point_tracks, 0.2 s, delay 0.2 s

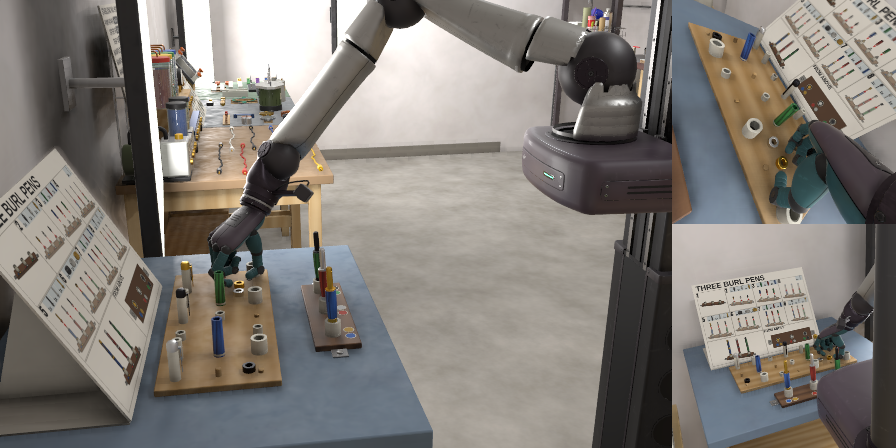R -172 108 1249, 2 95 32, -73 23 -64, 17, tips 17 25 106, 17 69 108, 6 44 74, -10 40 66, -22 39 60. Base. Camera 514, -1 -95 -32
0: (233.7, 219.8, 1.210)
1: (246.4, 281.1, 1.261)
2: (229.5, 287.0, 1.237)
3: (0.017, 0.025, 0.106)
4: (0.017, 0.069, 0.108)
5: (0.006, 0.044, 0.074)
6: (-0.010, 0.040, 0.066)
7: (-0.022, 0.039, 0.060)
base: (0.000, 0.000, 0.000)

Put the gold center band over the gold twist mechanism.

0: (234.7, 224.0, 1.214)
1: (247.3, 284.9, 1.264)
2: (230.5, 290.9, 1.240)
3: (0.017, 0.026, 0.106)
4: (0.017, 0.068, 0.108)
5: (0.006, 0.043, 0.074)
7: (-0.021, 0.039, 0.060)
